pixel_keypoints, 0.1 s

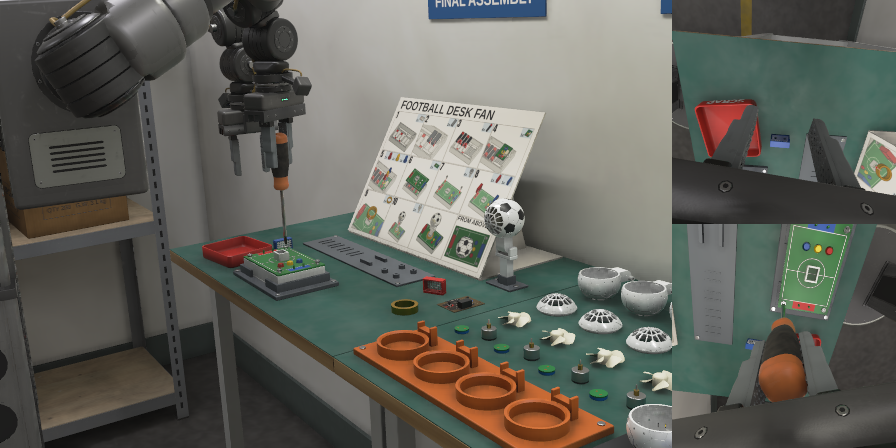R -101 -115 1508, 6 97 25, -61 23 -76, 29. L -171 -115 1725, 6 97 25, 93 -15 34, 48. Base. Camera 469, -6 -97 -25

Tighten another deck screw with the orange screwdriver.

R436300500444399501440405499 L410327500 B500500500
